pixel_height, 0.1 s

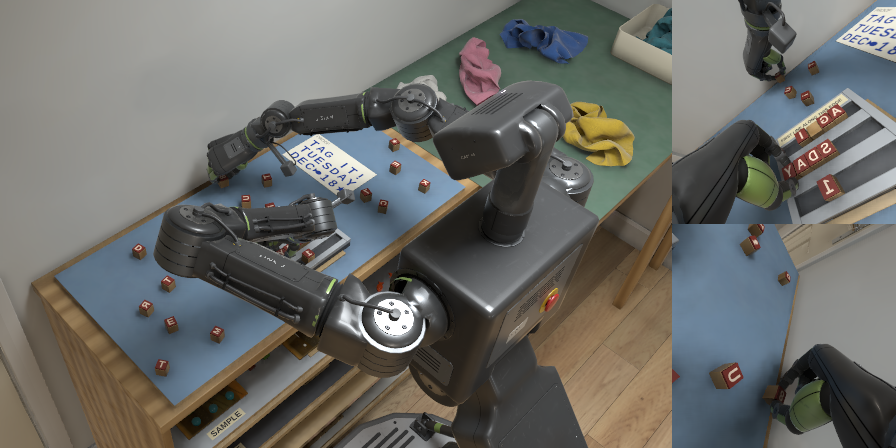R -187 1155 1216, -22 90 38, -86 0 -51, 6, tips 15 31 124, 16 61 125, 7 44 67, -10 40 60, -21 40 54. L -46 1148 997, -1 100 2, 72 2 -70, 8, tips 15 -30 124, 16 -61 126, 6 -45 62, -10 -43 56, -22 -42 51. Base. Camera 1203, 4 73 68, 100 -6 0

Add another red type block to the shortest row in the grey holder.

R222170068500499500494t501512496i502489496m500500499r500501498l500500499 L280250056500500500506t500505500i499495500m500501501r500500500l501501500 B500500500
